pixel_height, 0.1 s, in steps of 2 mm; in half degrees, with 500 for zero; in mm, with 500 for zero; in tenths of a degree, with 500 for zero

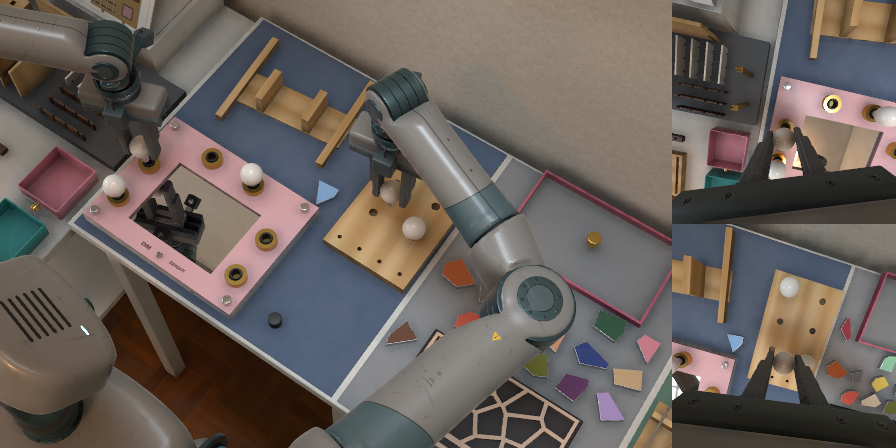R 69 1345 772, 1 100 1, 89 0 -46, 36. L -348 1361 872, 0 100 0, 97 0 -26, 37. Base. Camera 2226, -1 88 47, 100 2 0

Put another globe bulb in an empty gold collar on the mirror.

R351200440499493501496 L141147433500500500496 B500500500
